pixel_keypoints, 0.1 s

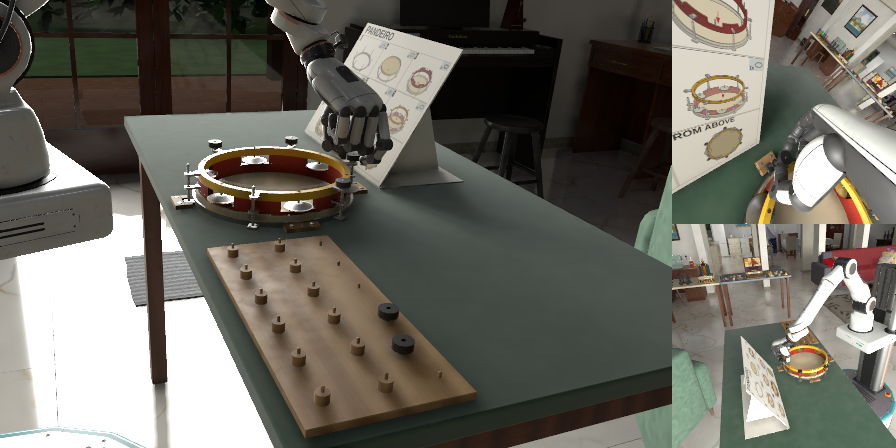R 31 -114 1256, -7 92 38, 77 29 -57, 15, tips 24 41 155, 24 92 157, 9 62 96, -14 57 85, -31 56 78. Base. Camera 426, 6 -92 -38

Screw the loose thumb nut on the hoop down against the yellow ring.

R520312499509406494524409504t500500500i500500500m500500508r500500504l500500502
